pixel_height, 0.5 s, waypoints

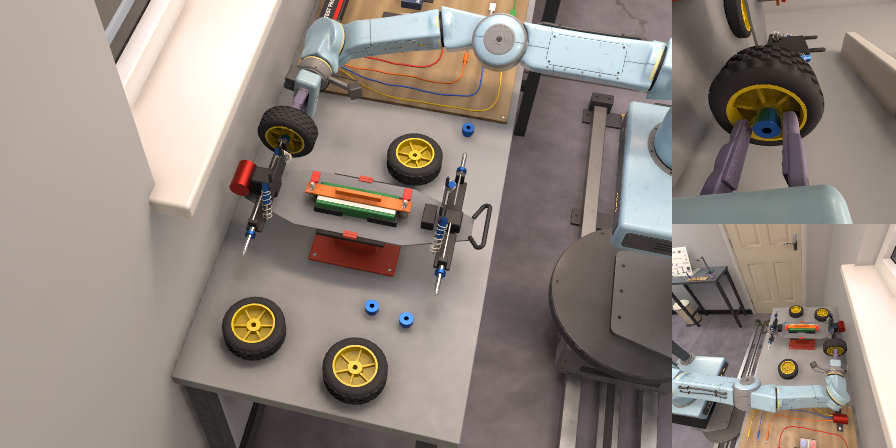R -97 1158 1018, -35 0 -94, 14 -99 -5, 33. Base. Camera 1301, -1 83 55, 100 2 0

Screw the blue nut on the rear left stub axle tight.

R297116136527497576484 B500500500
